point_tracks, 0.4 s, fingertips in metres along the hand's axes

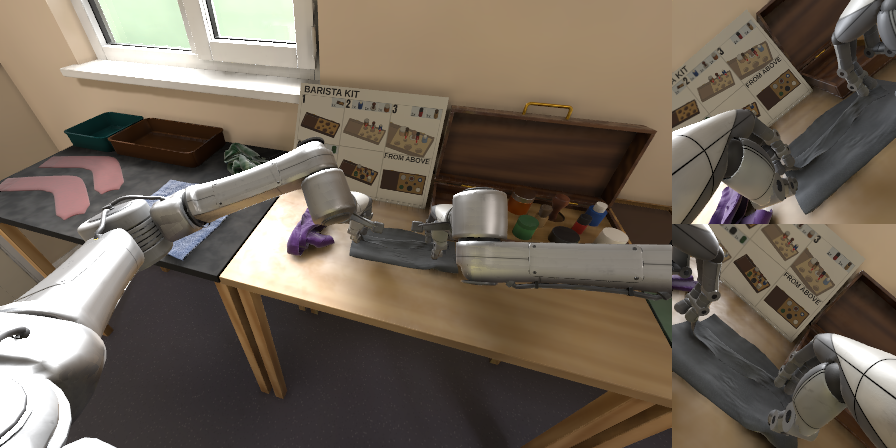R 222 50 689, 1 70 72, 14 -71 69, 29, tips 15 27 134, 25 72 136, 7 72 135, -11 43 72. L 53 23 716, 4 67 74, -38 70 -61, 11, tips 16 -38 134, 25 -66 135, 7 -64 135, -11 -43 70. Base. Head 17 41. Camera 547, 0 -75 -66
0: (445.9, 206.0, 0.603)
1: (433.6, 253.2, 0.672)
2: (432.0, 236.8, 0.706)
3 thumb: (0.015, 0.027, 0.134)
4 index: (0.025, 0.072, 0.136)
5 middle: (0.007, 0.072, 0.135)
6 ring: (-0.011, 0.043, 0.072)
10: (358.3, 195.6, 0.627)
11: (355.3, 237.7, 0.707)
12: (359.7, 228.2, 0.726)
13 thumb: (0.016, -0.038, 0.134)
14 index: (0.025, -0.066, 0.135)
15 middle: (0.007, -0.064, 0.135)
16 ring: (-0.011, -0.043, 0.070)
base: (0.000, 0.000, 0.000)
head: (0.299, 0.722)

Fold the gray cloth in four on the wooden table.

0: (445.3, 209.4, 0.611)
1: (432.8, 253.2, 0.685)
2: (431.9, 241.1, 0.710)
3 thumb: (0.016, 0.034, 0.134)
4 index: (0.025, 0.066, 0.136)
5 middle: (0.007, 0.066, 0.135)
6 ring: (-0.011, 0.044, 0.071)
10: (357.6, 202.8, 0.631)
11: (355.0, 243.6, 0.712)
12: (359.5, 233.3, 0.731)
13 thumb: (0.017, -0.036, 0.135)
14 index: (0.026, -0.066, 0.136)
15 middle: (0.007, -0.066, 0.136)
16 ring: (-0.011, -0.043, 0.071)
